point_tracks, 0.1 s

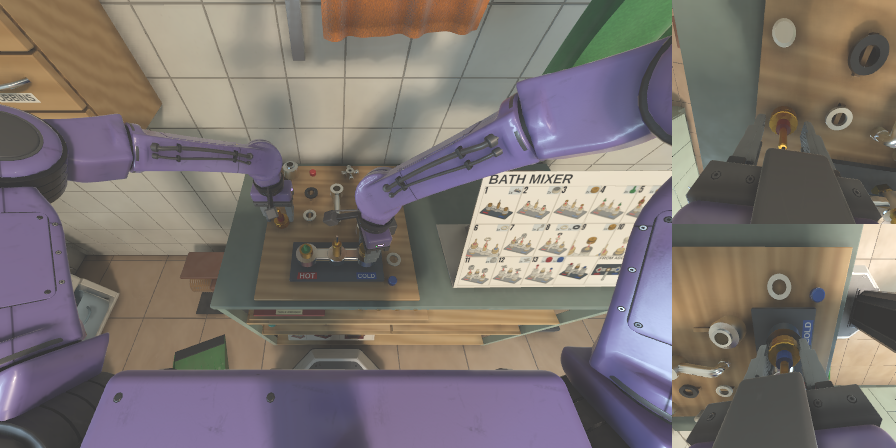R 76 60 601, 0 54 84, 18 83 -53, 42. L -157 -24 704, 0 54 84, 100 0 0, 52. Base. Head 0 57. Camera 629, 0 -54 -84
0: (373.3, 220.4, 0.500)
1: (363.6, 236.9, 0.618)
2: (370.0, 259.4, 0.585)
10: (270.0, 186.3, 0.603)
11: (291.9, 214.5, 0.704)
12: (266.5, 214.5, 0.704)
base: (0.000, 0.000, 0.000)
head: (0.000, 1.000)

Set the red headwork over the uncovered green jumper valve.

0: (373.8, 220.4, 0.500)
1: (366.0, 238.1, 0.616)
2: (368.2, 258.0, 0.587)
10: (271.7, 192.4, 0.620)
11: (292.9, 219.0, 0.722)
12: (268.1, 219.0, 0.722)
